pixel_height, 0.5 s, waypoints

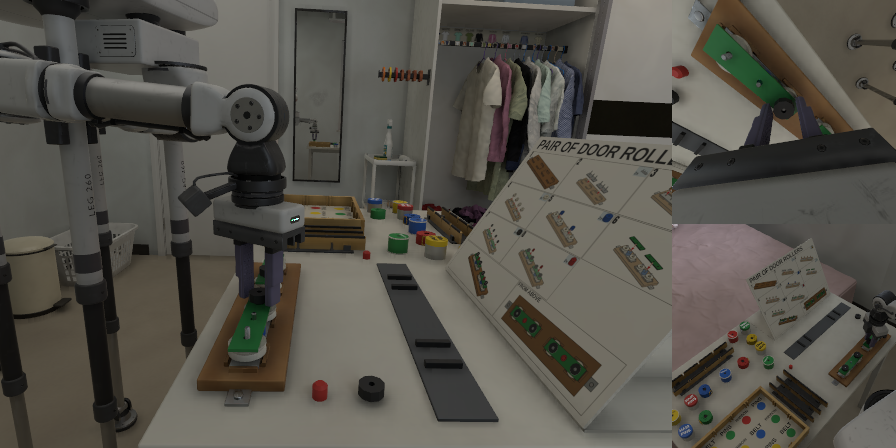R -92 219 479, 1 100 1, -87 0 49, 33. Base. Camera 274, 1 25 97, 100 -4 0

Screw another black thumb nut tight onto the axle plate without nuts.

R258290055499363499500 B500500500
